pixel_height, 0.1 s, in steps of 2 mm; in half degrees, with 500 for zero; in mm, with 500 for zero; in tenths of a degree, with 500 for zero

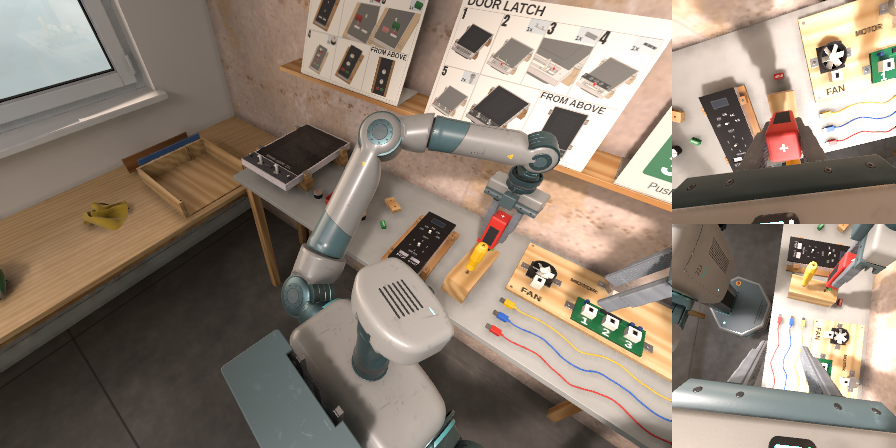R 522 507 308, -22 96 20, 66 -1 76, 62. L 437 630 568, 1 100 1, 67 0 -74, 42. Base. Camera 1654, 0 72 69, 100 0 0

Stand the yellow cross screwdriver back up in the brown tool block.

R612290574500500500500 L492233507499500500490 B501500500
